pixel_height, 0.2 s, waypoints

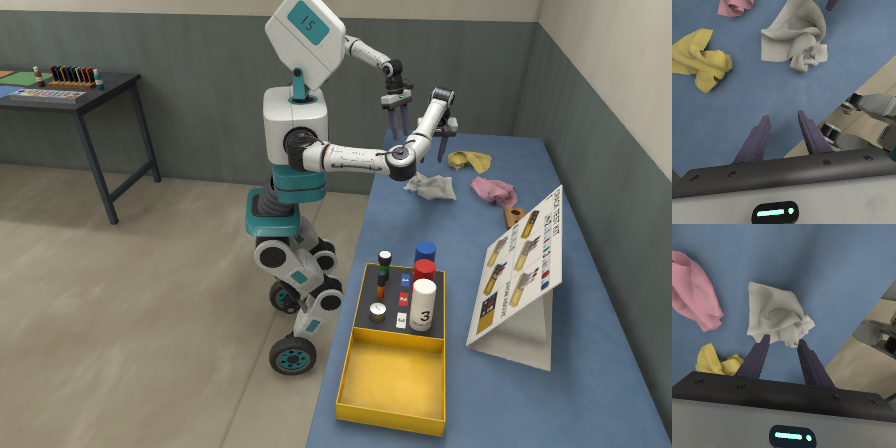R 334 750 1496, 0 97 26, -100 0 2, 52. L 252 750 1709, 17 97 -19, -73 0 -69, 52. Base. Camera 888, -1 57 82, 100 1 0

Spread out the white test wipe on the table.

R430158138500500500500 L400134138 B512500488
